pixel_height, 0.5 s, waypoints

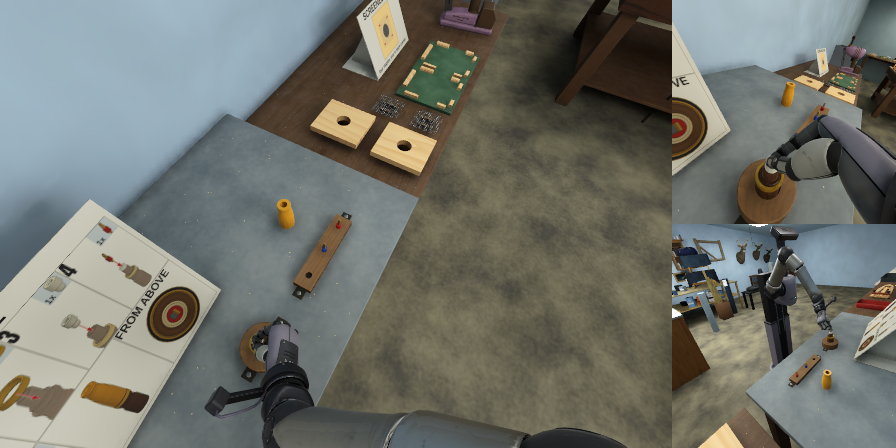R -108 584 103, -56 81 19, 32 0 95, 0, tips 15 35 104, 14 43 105, 6 37 57, -8 34 51. Base. Camera 689, 4 87 50, 100 -4 0

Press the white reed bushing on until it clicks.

R256337102499500498500t499511496i502488495m500500497r500500498 B500501500
